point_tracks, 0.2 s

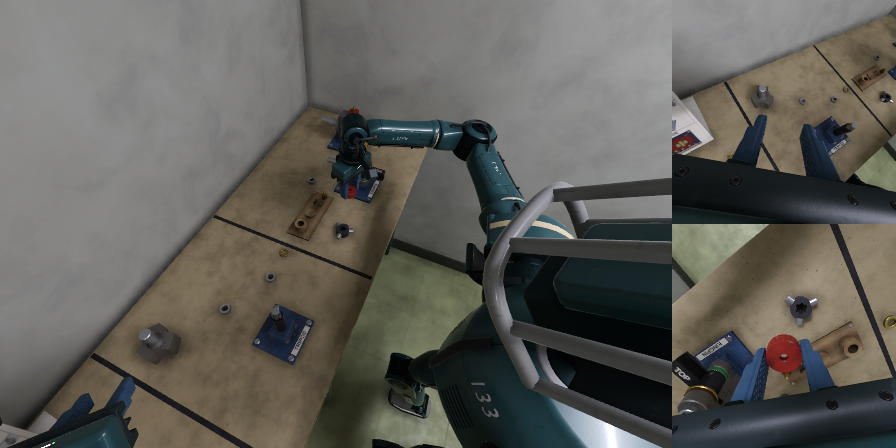R 40 -99 900, -2 61 80, -69 57 -44, 37. L -299 224 396, -28 -9 95, 92 -31 24, 40. Base. Camera 819, 0 -60 -80
0: (351.1, 157.7, 0.804)
1: (355.2, 184.5, 0.912)
2: (342.1, 194.5, 0.887)
10: (47.2, 479.1, 0.282)
11: (129.2, 386.3, 0.404)
12: (78.1, 406.8, 0.389)
base: (0.000, 0.000, 0.000)

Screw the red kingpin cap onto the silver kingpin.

0: (352.7, 141.9, 0.830)
1: (352.7, 172.8, 0.930)
2: (347.7, 175.9, 0.922)
10: (46.7, 479.5, 0.281)
11: (128.9, 386.6, 0.403)
12: (77.8, 407.1, 0.389)
